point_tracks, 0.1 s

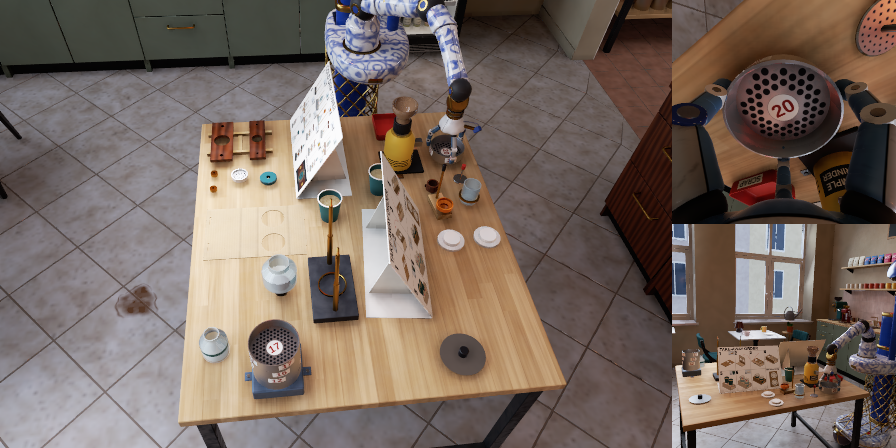R 408 -281 1967, -2 66 75, -80 44 -41, 118, tips 0 -69 148, 58 33 147, -57 32 147. Base. Camera 2106, 2 -65 -76
0: (451.8, 120.7, 1.877)
1: (459.0, 139.6, 1.995)
2: (432.1, 154.0, 1.939)
3: (0.000, -0.069, 0.148)
4: (0.058, 0.033, 0.147)
5: (-0.057, 0.032, 0.147)
base: (0.000, 0.000, 0.000)

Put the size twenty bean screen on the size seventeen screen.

0: (453.8, 112.1, 1.848)
1: (459.5, 132.6, 1.964)
2: (435.2, 145.4, 1.914)
3: (0.000, -0.043, 0.149)
4: (0.022, 0.012, 0.145)
5: (-0.021, 0.012, 0.145)
